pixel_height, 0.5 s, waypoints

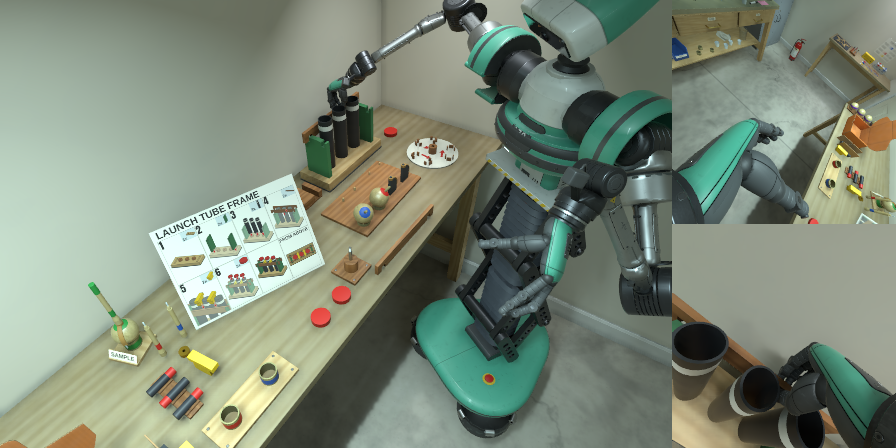R -47 844 1475, -4 100 4, -85 -6 53, 7, tips 15 36 125, 21 58 126, 4 57 126, -13 56 122, -28 54 108. L 232 605 475, -83 54 10, -16 -42 89, 96, tips 15 12 123, 21 -106 124, 4 -106 125, -13 -107 122, -28 -104 102. Base. Camera 1057, -5 70 71, 100 6 0

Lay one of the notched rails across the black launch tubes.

R337112194500500500493t498520492i500487495m500496498r500498500l500500500 L495275452 B500500500
